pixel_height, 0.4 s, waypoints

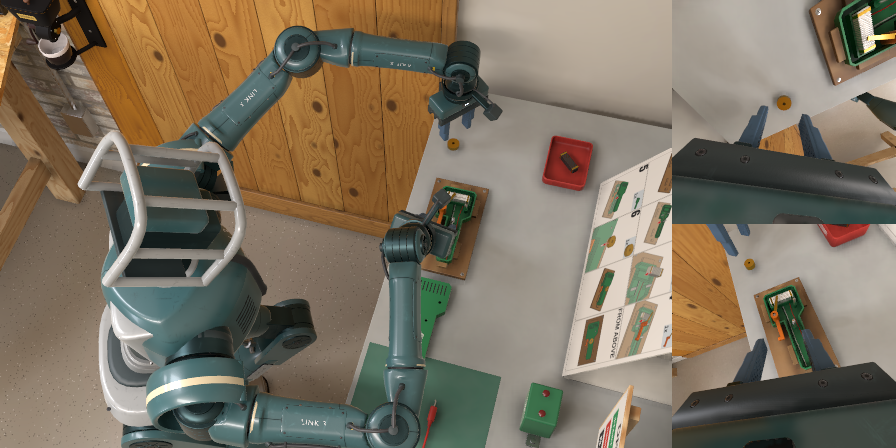R 71 1448 773, 30 76 58, 89 -1 -45, 50. L 123 1463 1002, -2 100 -1, -86 -2 -51, 44. Base. Camera 1532, -7 88 47, 100 8 0

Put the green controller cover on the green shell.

R424302083505486498500 B500500500
